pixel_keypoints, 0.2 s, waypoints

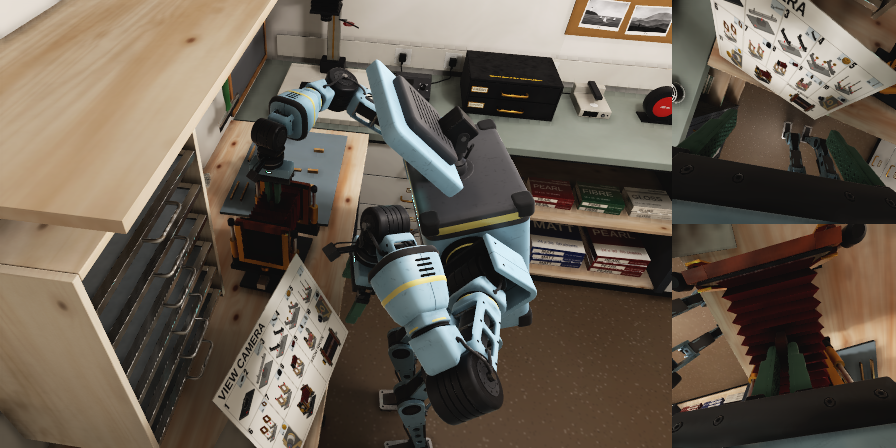R -174 -74 1409, -3 73 68, -97 -18 16, 11. L 29 148 1054, -29 71 64, -4 -68 73, 110. Base. Camera 1175, 3 -73 -68

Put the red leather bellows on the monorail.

R435413506441465506434463505 L532547500 B500500500
